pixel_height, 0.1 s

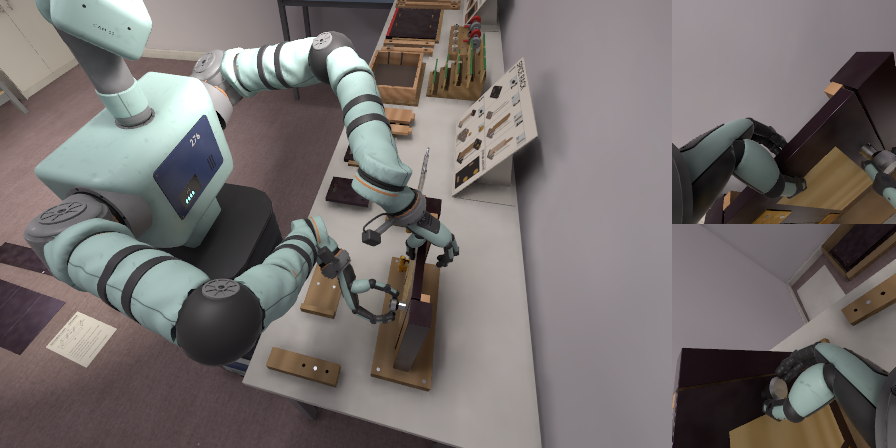R 71 576 247, 97 2 -25, -17 78 -60, 33, tips 12 16 104, 20 62 105, 5 61 105. L 139 517 310, 0 100 0, -97 0 26, 37, tips 12 -14 105, 18 -63 105, 4 -64 105. Base. Camera 795, -5 79 61, 100 6 0

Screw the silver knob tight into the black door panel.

R391303217448500514501t500500500i500500500m500500500 L428257278500500500485t501486497i500500500m500500500 B500500500
